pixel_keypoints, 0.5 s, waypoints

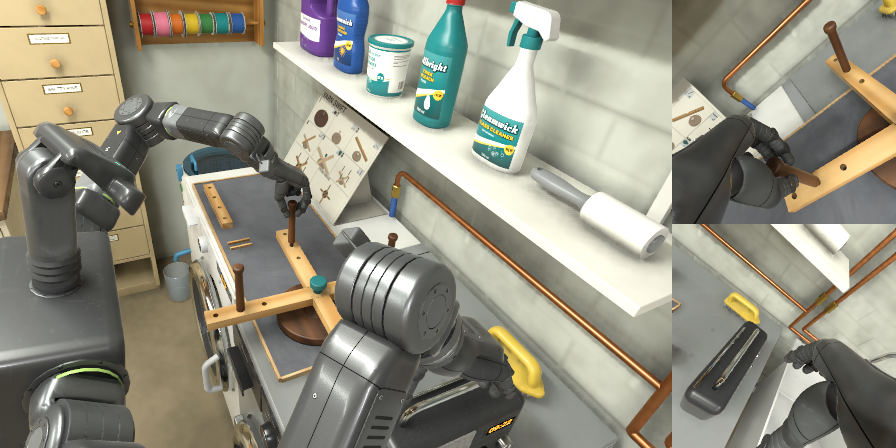R 116 185 505, -8 82 57, 89 -19 41, 96, tips 15 -12 123, 21 106 124, 4 106 125, -13 107 122, -28 104 102. L -104 -29 1044, -9 82 57, -91 17 -38, 8, tips 16 -37 124, 23 -60 123, 4 -60 120, -10 -40 66, -21 -39 60. Base. Camera 762, 8 -82 -57

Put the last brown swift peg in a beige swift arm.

R627631500 L456420508451489509459486506t500491497i499504499m500504498r500500500l500500500 B500500500
